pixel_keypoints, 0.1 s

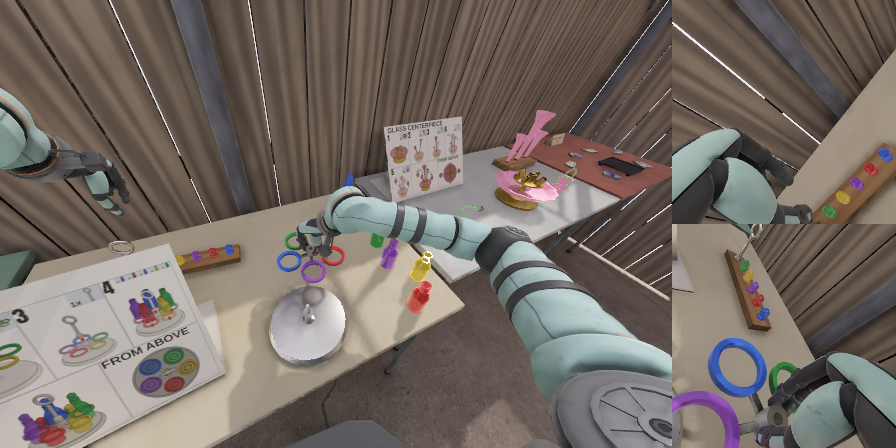R -68 64 585, -5 72 69, -80 -44 40, 17, tips 13 23 105, 19 52 105, 5 54 105. L -390 -37 406, -4 73 68, 32 66 -68, 13, tips 13 -21 104, 13 -56 105, 5 -37 62. Base. Head -18 35. Camera 571, 5 -73 -68

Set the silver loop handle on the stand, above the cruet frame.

R471502412476558429469552418t501510498i499495499m500494498 L236398593280490582284477570t500498500i500503499m500500499 B500500500
